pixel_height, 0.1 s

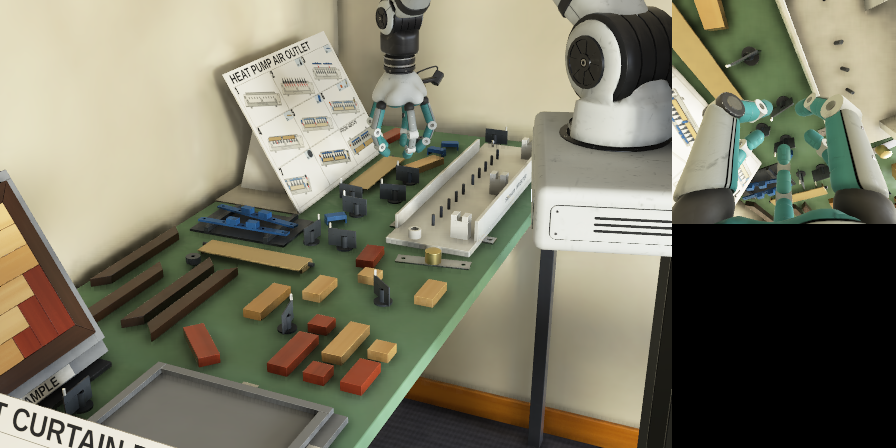R 110 575 1706, 0 100 0, -29 0 -96, 54, tips 0 -35 147, 33 -11 147, 21 28 147, -20 28 146, -33 -10 146. Base. Camera 688, -1 40 92, 100 3 0

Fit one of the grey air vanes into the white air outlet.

R399148108500500500501t500500500i500500499m500500499r500500500l500499500 B500500500
